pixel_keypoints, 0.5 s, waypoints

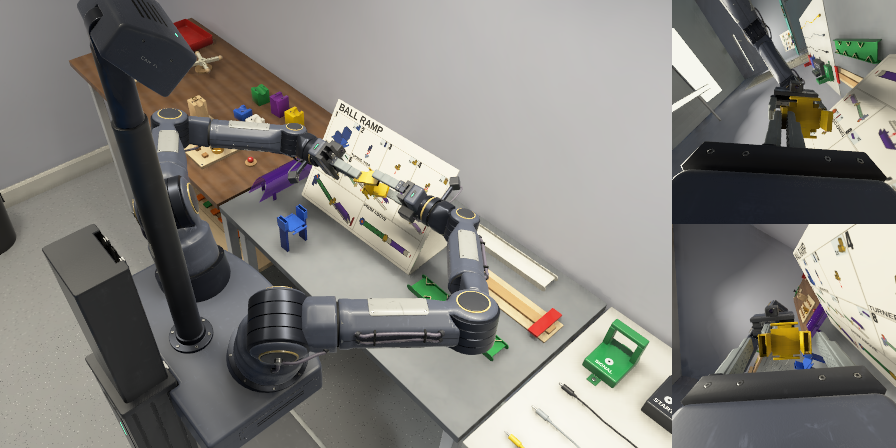R 117 -93 1482, -72 -46 53, 37 39 84, 92. L 50 -117 1486, 72 45 -53, 37 39 84, 6. Base. Camera 2015, -1 -71 -70

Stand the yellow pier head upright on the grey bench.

R583474503539429514548450492 L485396500522429498519423502 B500500500
